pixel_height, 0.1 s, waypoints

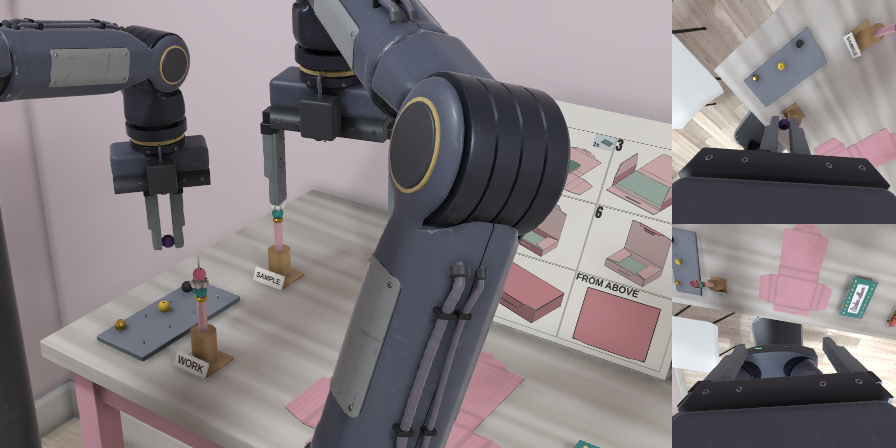R -5 412 884, 0 100 0, 93 0 -36, 110. L -211 562 1105, 0 100 0, 98 0 21, 14. Base. Camera 717, -1 44 90, 100 1 0

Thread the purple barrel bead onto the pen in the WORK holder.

R335198305500500500500 L194229182500501500497 B501500500
